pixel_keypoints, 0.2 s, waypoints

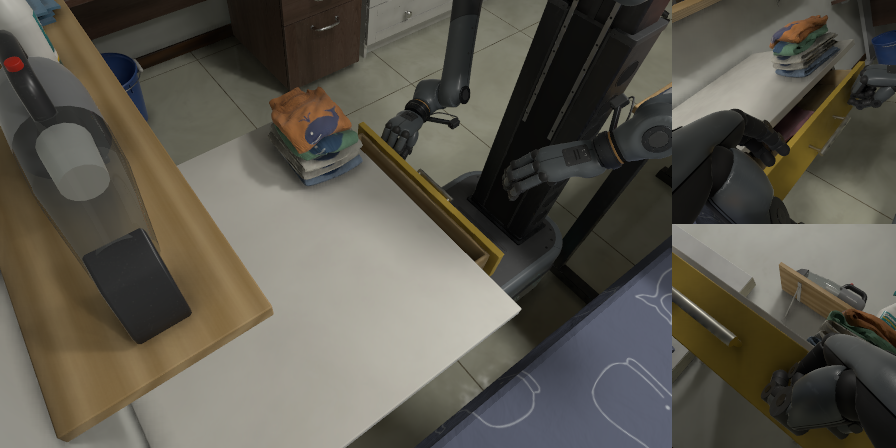R 130 -148 1135, -44 87 24, -41 4 -91, 0, tips 38 63 102, 25 42 64, 6 40 64, -13 38 60. L 379 -85 910, -12 39 91, 99 -2 15, 75, tips 17 -1 124, 28 -92 125, 6 -92 124, -17 -92 121. Base. Camera 1496, 0 -57 -82

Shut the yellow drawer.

R567346490545415491542415491t499501500i500500500m500502503r500500500 L727385500716434500668435500t500499500i500500500m500500500r500500500 B500500500
